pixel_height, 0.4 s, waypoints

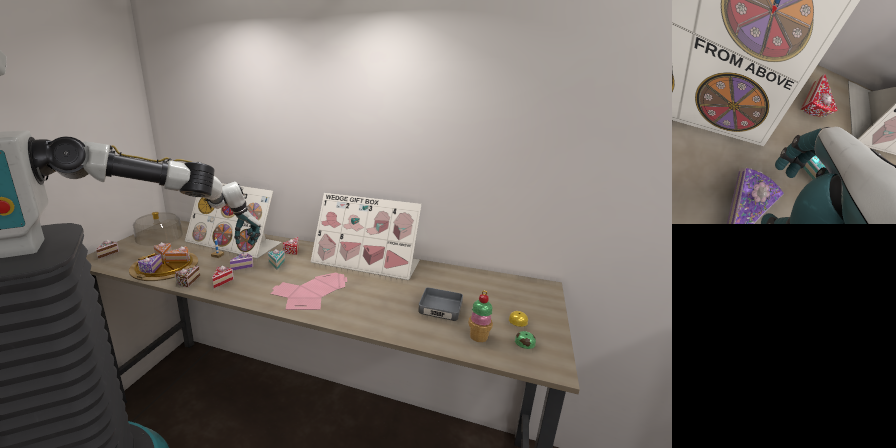R -380 679 1567, -21 95 -21, 69 30 66, 46, tips 15 16 124, 24 78 125, 7 77 125, -10 40 66, -22 39 60. Base. Camera 789, 0 36 93, 100 1 0

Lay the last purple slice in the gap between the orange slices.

R245253052500500500501t500499500i500500500m500501500r500501499l500500500 B500500500
